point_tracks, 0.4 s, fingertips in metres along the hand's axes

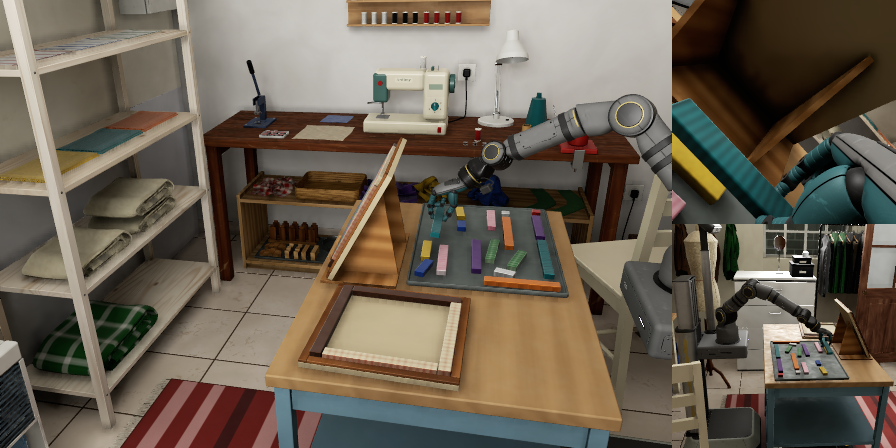R 269 -21 1575, -14 89 43, -96 -22 15, 10, tips 13 23 104, 13 54 105, 6 37 54. Base. Camera 702, -3 -91 -40
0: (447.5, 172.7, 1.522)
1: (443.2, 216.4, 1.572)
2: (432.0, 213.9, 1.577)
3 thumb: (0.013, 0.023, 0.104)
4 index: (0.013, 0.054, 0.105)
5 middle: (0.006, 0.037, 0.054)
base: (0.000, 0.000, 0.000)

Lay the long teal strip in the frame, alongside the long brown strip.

0: (452.4, 190.7, 1.415)
1: (442.1, 235.9, 1.467)
2: (434.2, 233.5, 1.470)
3 thumb: (0.014, 0.035, 0.101)
4 index: (0.015, 0.041, 0.101)
5 middle: (0.006, 0.038, 0.053)
